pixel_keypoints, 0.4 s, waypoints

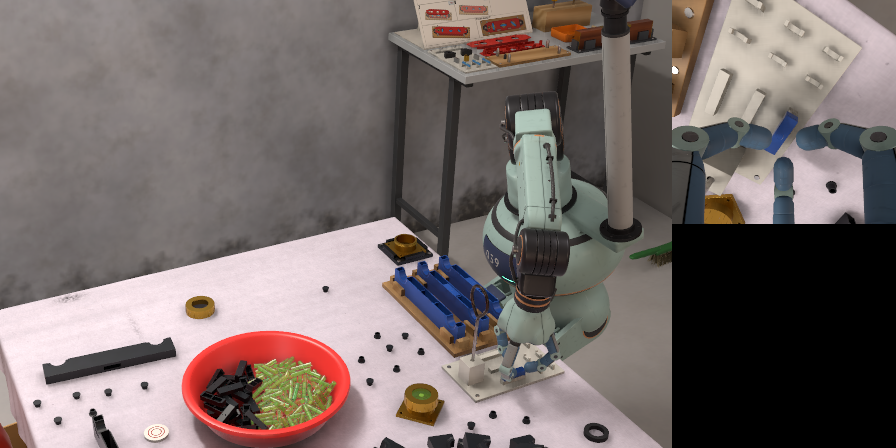R 313 253 1701, -7 83 56, 45 52 -72, 24, tips 0 -20 133, 17 10 133, -18 10 133. Base. Camera 1068, 1 -88 -48

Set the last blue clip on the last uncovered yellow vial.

R689646504668712505685739503t500500500i500500500m500500500 B500500500
